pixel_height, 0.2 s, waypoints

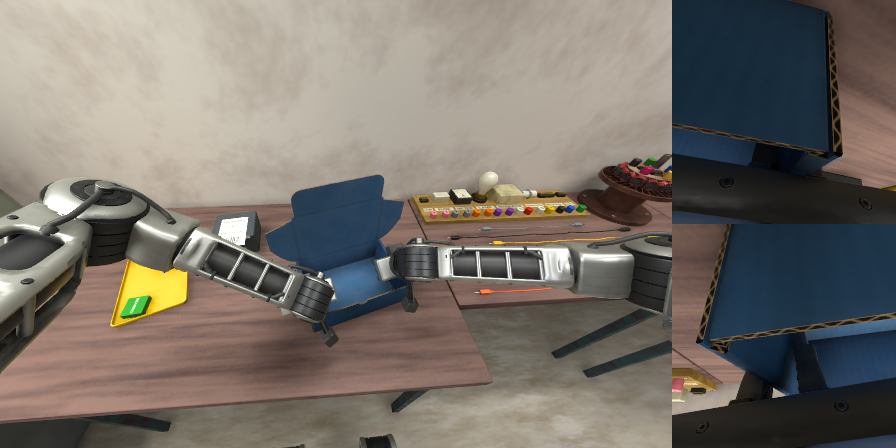R 141 497 361, -5 82 57, -96 13 -26, 19. L -76 514 280, -17 85 49, -94 0 -33, 9. Base. Camera 536, 0 69 72, 100 0 0

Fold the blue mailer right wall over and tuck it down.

R387264034502502498498 L305295020501500500491 B500500500
